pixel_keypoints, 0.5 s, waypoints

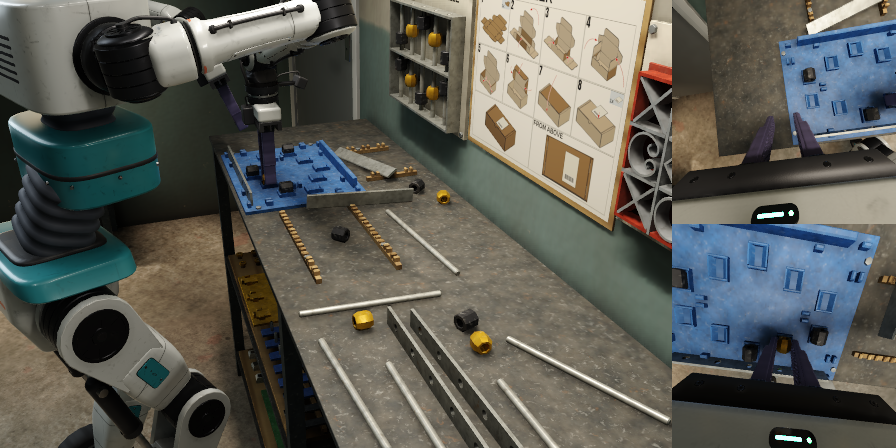R -146 -105 1425, 3 90 43, 29 41 -87, 25. L -235 -251 1615, 38 78 50, 29 41 -86, 36. Base. Camera 552, -2 -90 -43

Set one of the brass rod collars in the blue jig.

R428347501430420504435433497 L381282500 B500500500
